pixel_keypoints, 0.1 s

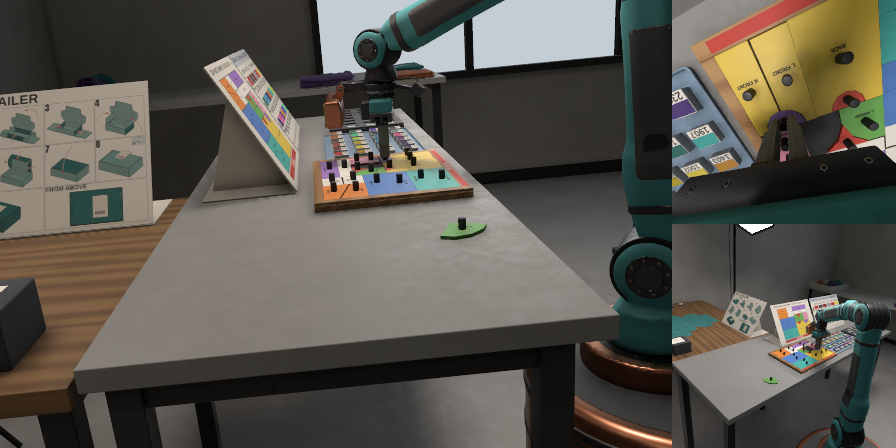R 109 -162 1482, 9 95 30, -11 31 -95, 11. Camera 331, -9 -95 -30

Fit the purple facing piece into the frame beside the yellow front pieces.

R544311500548390498547394503
